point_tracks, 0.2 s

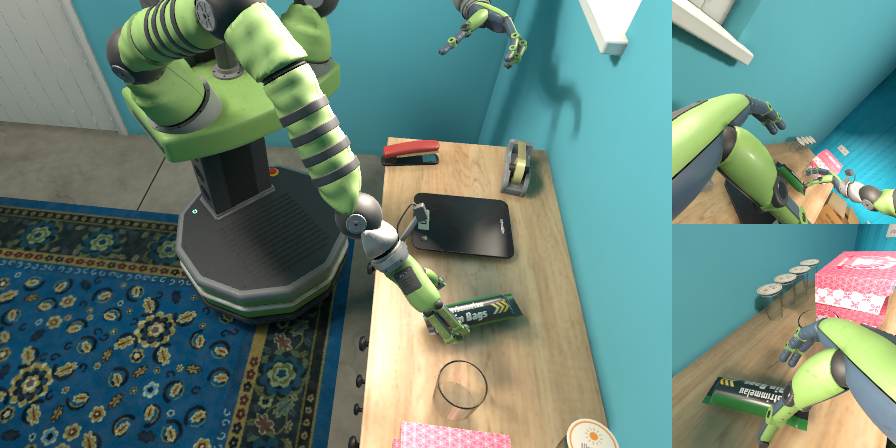R 207 146 864, 59 38 71, 23 77 -60, 89, tips 15 -11 143, 23 93 144, 6 93 144. L 290 -353 984, -45 83 -33, -85 -29 44, 118, tips 15 27 141, 23 -110 144, 6 -110 144. Camera 845, 0 -63 -77
0: (417.4, 284.2, 0.779)
1: (437.6, 278.2, 0.897)
2: (459.8, 329.8, 0.832)
3: (0.015, -0.011, 0.143)
4: (0.023, 0.093, 0.144)
5: (0.006, 0.093, 0.144)
10: (493.9, 14.0, 1.023)
11: (442.7, 49.3, 1.014)
12: (507.7, 58.2, 0.954)
13: (0.015, 0.027, 0.141)
14: (0.023, -0.110, 0.144)
15: (0.006, -0.110, 0.144)

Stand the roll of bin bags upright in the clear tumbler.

0: (426.0, 289.7, 0.801)
1: (445.4, 284.5, 0.916)
2: (465.8, 331.5, 0.856)
3: (0.015, -0.008, 0.143)
4: (0.023, 0.088, 0.144)
5: (0.006, 0.088, 0.144)
10: (493.9, 14.1, 1.023)
11: (442.7, 49.4, 1.014)
12: (507.7, 58.3, 0.953)
